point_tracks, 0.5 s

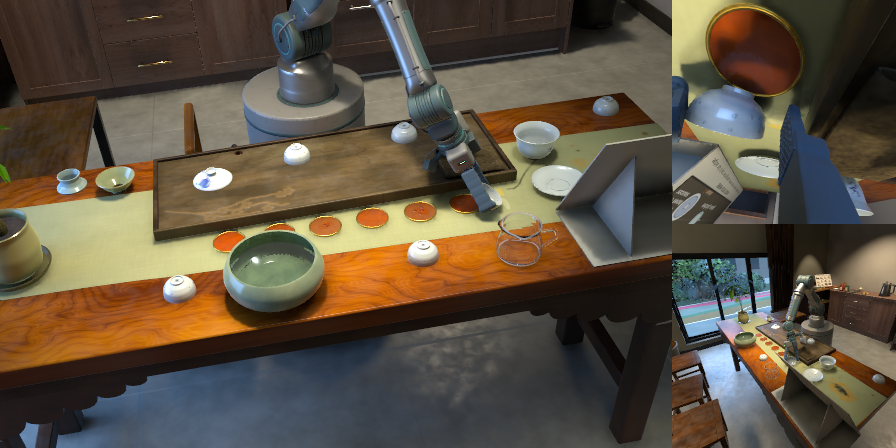R 331 -86 1679, 54 65 54, -4 -62 78, 82. Base. Camera 977, -6 -79 -61
0: (456.9, 148.2, 1.614)
1: (484.9, 198.6, 1.639)
2: (476.3, 172.3, 1.719)
base: (0.000, 0.000, 0.000)

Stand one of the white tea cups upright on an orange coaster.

0: (481.6, 141.0, 1.601)
1: (486.7, 198.3, 1.639)
2: (479.1, 170.8, 1.717)
